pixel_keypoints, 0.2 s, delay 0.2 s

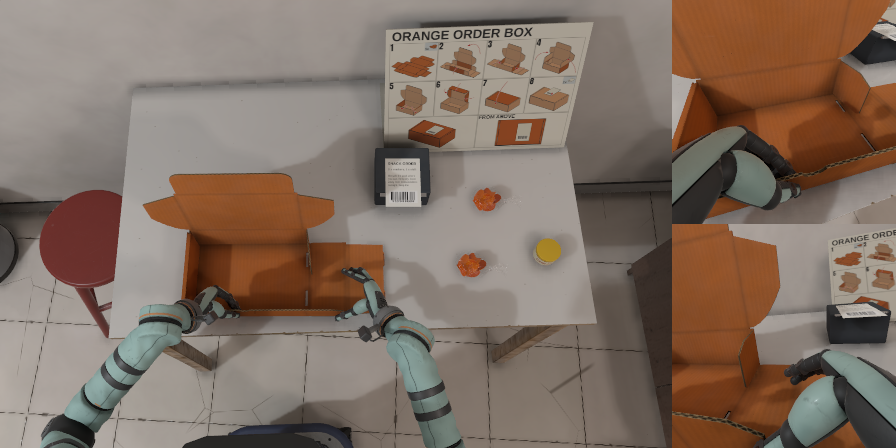R 15 148 1310, -76 9 64, 17 -93 33, 81, tips 13 -10 103, 17 90 104, 4 90 105. L -208 181 1294, 63 44 64, 12 76 -64, 0, tips 12 -34 104, 17 -42 103, 5 -48 104. Base. Camera 1326, -3 -34 -94

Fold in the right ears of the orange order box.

R534562511489606513494538513t500500500i501500501m500500500 L356597506400636506399624506t506469483i499516491m499510496
